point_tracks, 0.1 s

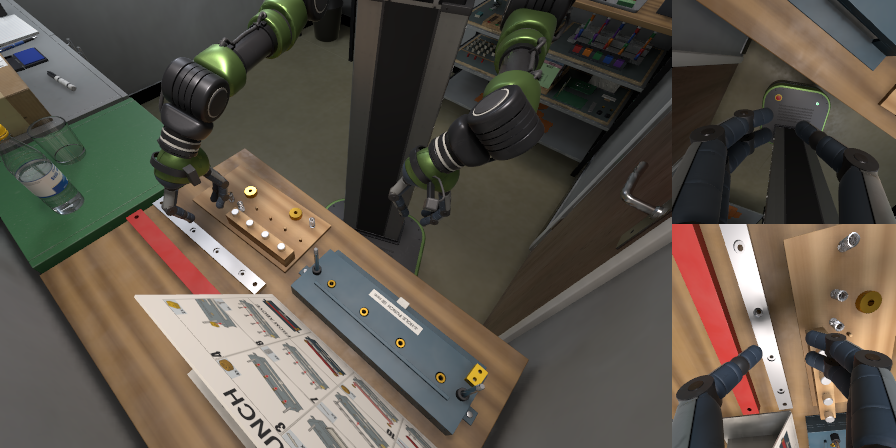R -266 -34 651, -1 59 81, 71 -56 42, 43, tips 0 -31 146, 12 30 147, -12 29 146. L 154 -21 631, -2 58 81, -97 -22 13, 22, tips 0 20 146, 12 -19 147, -12 -19 147. Base. Camera 604, 2 -58 -82
0: (179.4, 162.0, 0.554)
1: (187.8, 215.0, 0.638)
2: (215.8, 197.9, 0.664)
3: (0.000, -0.031, 0.146)
4: (0.012, 0.030, 0.147)
5: (-0.012, 0.029, 0.146)
10: (430.9, 167.4, 0.533)
11: (403.8, 209.6, 0.633)
12: (425.6, 214.4, 0.628)
13: (0.000, 0.020, 0.146)
14: (0.012, -0.019, 0.147)
15: (-0.012, -0.019, 0.147)
base: (0.000, 0.000, 0.000)

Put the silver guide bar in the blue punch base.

0: (167.6, 181.4, 0.544)
1: (178.4, 233.3, 0.627)
2: (205.5, 213.2, 0.656)
10: (430.9, 167.6, 0.533)
11: (403.8, 209.7, 0.634)
12: (425.7, 214.5, 0.628)
13: (0.000, 0.021, 0.146)
